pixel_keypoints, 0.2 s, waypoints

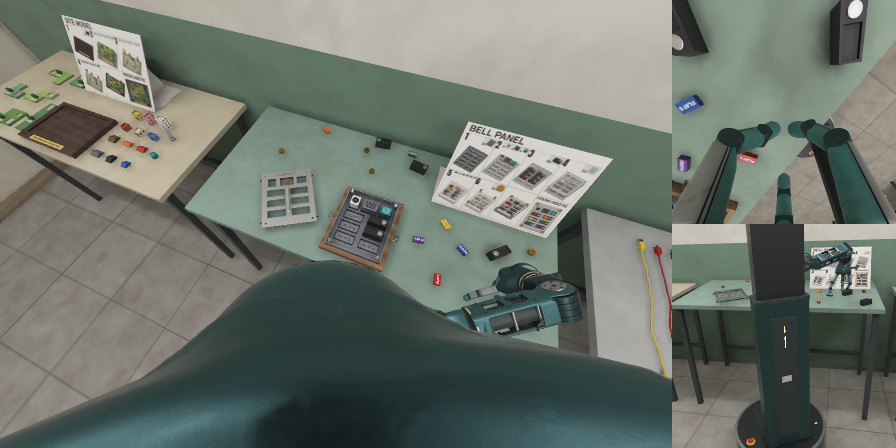R 463 203 715, 0 47 88, -37 82 -44, 56, tips 0 -14 153, 13 7 152, -69 40 153. Base. Head -7 62. Camera 1664, 0 -47 -88

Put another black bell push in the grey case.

R683586499657582502654622497t500498500i500500500m500500500 B573492376
